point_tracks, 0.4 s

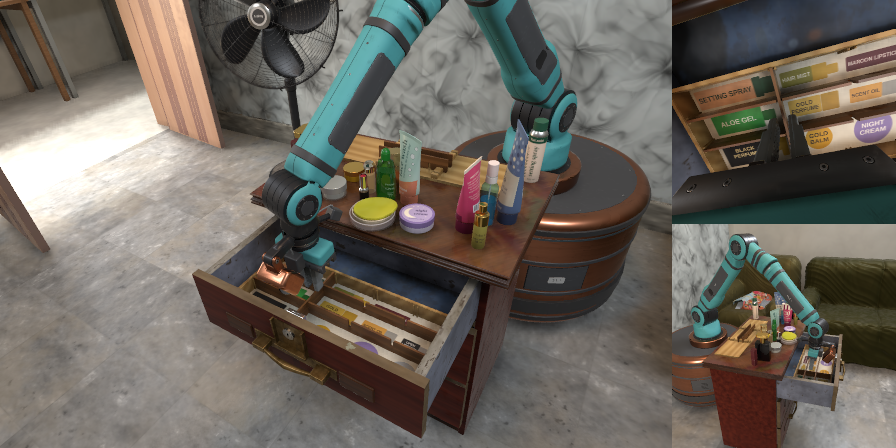R -47 121 908, 13 75 65, 82 28 -49, 14. Camera 1152, -8 -80 -59
0: (302.0, 239.4, 0.830)
1: (306.0, 278.4, 0.916)
2: (319.0, 284.1, 0.900)

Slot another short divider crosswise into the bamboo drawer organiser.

0: (312.2, 187.7, 0.802)
1: (316.9, 232.1, 0.890)
2: (329.2, 239.5, 0.867)
